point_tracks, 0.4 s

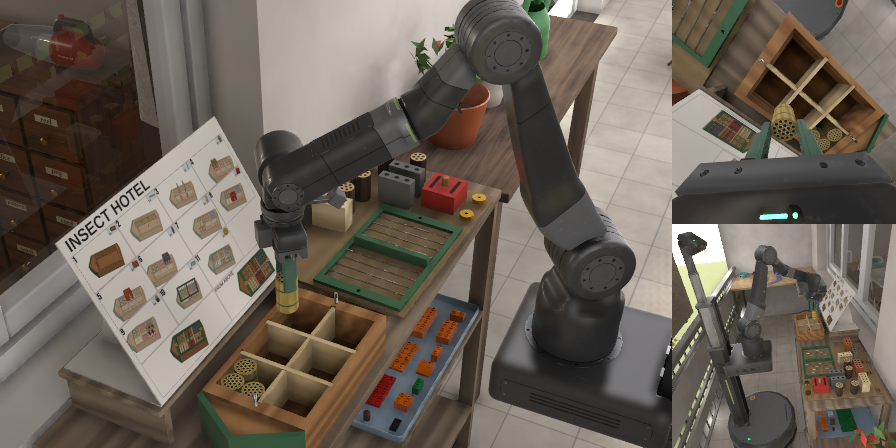R -82 86 1550, 0 81 58, 30 55 -78, 36. Base. Camera 1995, 0 -82 -58
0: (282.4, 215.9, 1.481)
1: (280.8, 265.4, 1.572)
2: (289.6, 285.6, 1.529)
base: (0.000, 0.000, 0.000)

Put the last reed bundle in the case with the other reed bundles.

0: (261.5, 252.3, 1.406)
1: (261.7, 304.2, 1.494)
2: (268.9, 322.5, 1.458)
